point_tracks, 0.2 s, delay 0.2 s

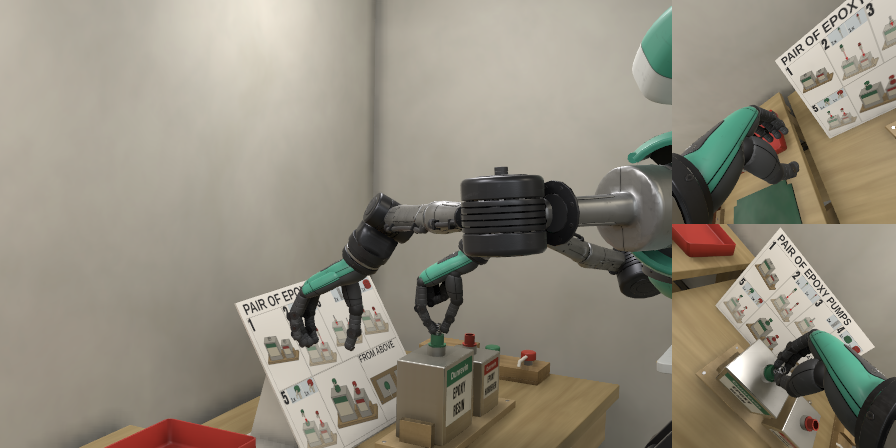R 179 177 1844, 0 99 16, -97 -4 24, 3, tips 15 37 124, 24 56 125, 6 54 125, -10 43 56, -22 42 51. L -8 174 1605, 0 99 16, 89 7 -44, 48, tips 15 -16 124, 21 -78 125, 4 -79 125, -12 -79 122, -27 -81 109. Base. Camera 674, 1 -99 -16
0: (438.5, 256.8, 1.824)
1: (444.1, 324.8, 1.841)
2: (430.9, 324.0, 1.847)
3: (0.015, 0.037, 0.124)
4: (0.024, 0.056, 0.125)
5: (0.006, 0.054, 0.125)
6: (-0.010, 0.043, 0.056)
7: (-0.022, 0.042, 0.051)
10: (329.8, 260.2, 1.586)
11: (349.8, 340.6, 1.590)
12: (309.9, 335.3, 1.620)
13: (0.015, -0.016, 0.124)
14: (0.021, -0.078, 0.125)
15: (0.004, -0.079, 0.125)
16: (-0.012, -0.079, 0.122)
17: (-0.027, -0.081, 0.109)
base: (0.000, 0.000, 0.000)

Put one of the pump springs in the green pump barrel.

0: (438.4, 256.7, 1.824)
1: (444.9, 324.7, 1.841)
2: (429.9, 323.8, 1.847)
3: (0.015, 0.035, 0.124)
4: (0.025, 0.058, 0.125)
5: (0.006, 0.055, 0.126)
6: (-0.010, 0.044, 0.056)
7: (-0.021, 0.041, 0.051)
10: (329.8, 260.2, 1.586)
11: (349.8, 340.6, 1.590)
12: (310.0, 335.3, 1.620)
16: (-0.012, -0.078, 0.122)
